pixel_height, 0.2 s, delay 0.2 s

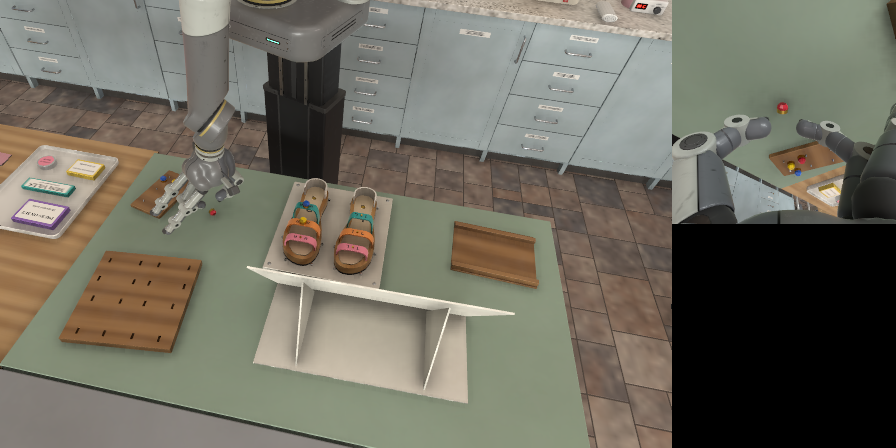R -264 802 769, -15 98 9, -76 -6 -65, 28, tips 0 -27 158, 30 125 157, 0 25 160, -30 125 157. Base. Camera 847, 4 75 66, 100 -6 0

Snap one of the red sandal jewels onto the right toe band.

R209203040522503520501t500500500i500500500m500500500r500500500 B500500500
